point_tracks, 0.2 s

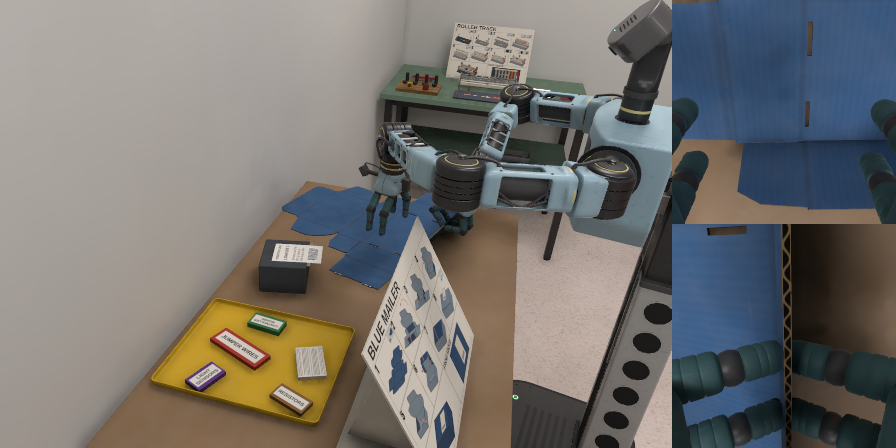R 297 11 1549, -34 69 64, 75 61 -26, 0, tips 19 -6 108, 19 7 108, -19 7 108, -19 -6 108. L 131 -12 1426, -4 87 49, 58 -38 72, 100, tips 19 58 131, 19 -58 131, -19 -57 131, -19 58 131. Base. Camera 795, 4 -87 -49
0: (464.5, 195.3, 1.473)
1: (440.4, 224.7, 1.552)
2: (446.2, 229.1, 1.547)
3: (0.019, -0.006, 0.108)
4: (0.019, 0.007, 0.108)
5: (-0.019, 0.007, 0.108)
6: (-0.019, -0.006, 0.108)
10: (390.9, 174.8, 1.367)
11: (398.5, 209.5, 1.469)
12: (374.2, 227.3, 1.383)
13: (0.019, 0.058, 0.131)
14: (0.019, -0.058, 0.131)
15: (-0.019, -0.057, 0.131)
16: (-0.019, 0.058, 0.131)
base: (0.000, 0.000, 0.000)

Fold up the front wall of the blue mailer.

0: (470.1, 192.3, 1.488)
1: (445.5, 222.0, 1.565)
2: (451.4, 226.3, 1.561)
3: (0.019, 0.002, 0.101)
4: (0.019, -0.005, 0.098)
5: (-0.019, -0.005, 0.097)
6: (-0.019, 0.005, 0.097)
10: (391.0, 174.8, 1.367)
11: (398.6, 209.5, 1.470)
12: (374.3, 227.2, 1.383)
16: (-0.019, 0.057, 0.132)
